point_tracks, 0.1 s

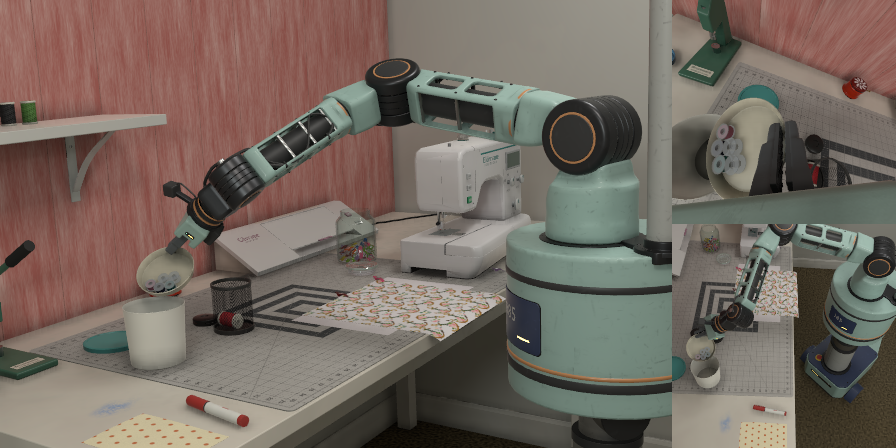R -319 54 1667, -63 55 55, 20 -57 80, 4. Camera 525, -5 -98 -18
0: (201.1, 216.4, 1.602)
1: (163.8, 255.2, 1.658)
2: (168.2, 247.8, 1.677)

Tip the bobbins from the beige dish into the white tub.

0: (194.2, 217.9, 1.573)
1: (160.7, 251.6, 1.645)
2: (163.8, 243.5, 1.658)
